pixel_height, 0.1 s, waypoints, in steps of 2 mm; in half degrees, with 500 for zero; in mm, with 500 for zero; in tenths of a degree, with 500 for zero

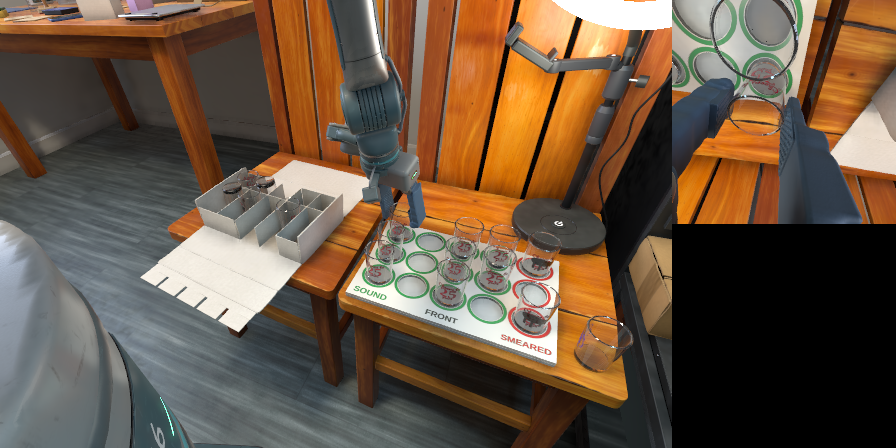R 80 416 562, 17 95 25, -80 -1 60, 48. Base. Camera 901, -4 62 78, 100 7 0

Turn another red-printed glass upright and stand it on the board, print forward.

R389210242500500500494 B500500500
